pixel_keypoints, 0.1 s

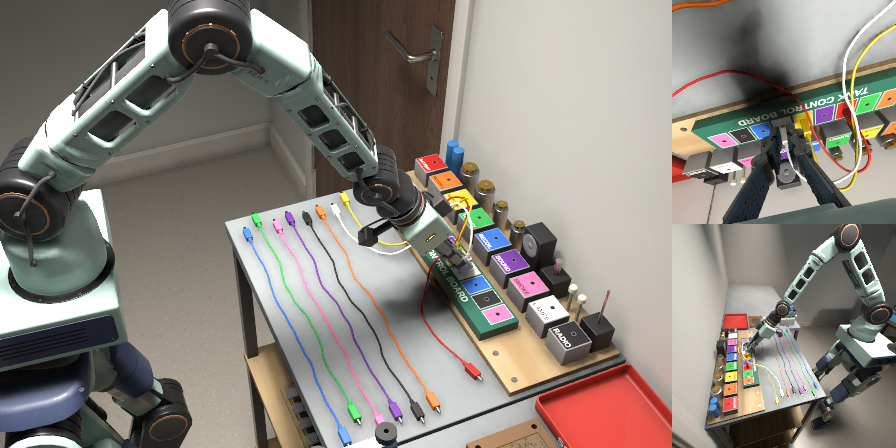R 203 60 1340, 53 46 71, -38 -62 68, 11. Base. Camera 1009, 0 -74 -67

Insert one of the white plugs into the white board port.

R587512506622567509616555503
